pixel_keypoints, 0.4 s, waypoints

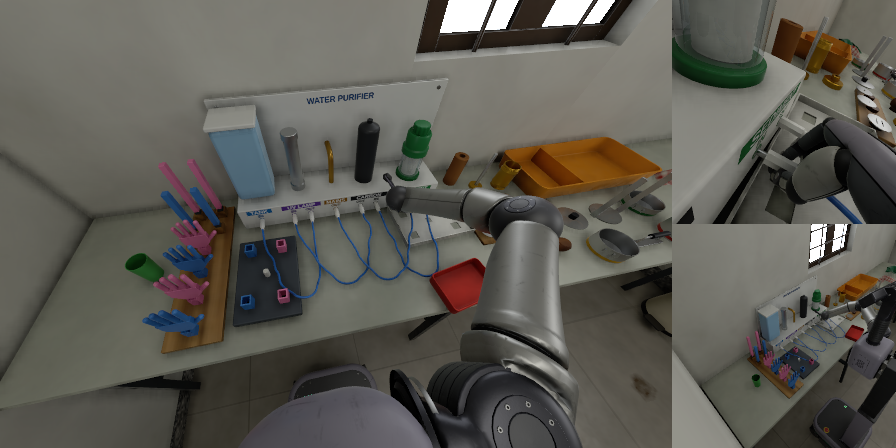R 249 -66 799, -9 17 98, 98 -15 12, 0, tips 8 36 101, 15 39 103, 5 39 52, -8 37 47. Base. Head -11 53. Camera 623, 0 -60 -80

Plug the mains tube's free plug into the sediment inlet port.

R581449514564464512568463512t512539469i510463464m500499502r500500500
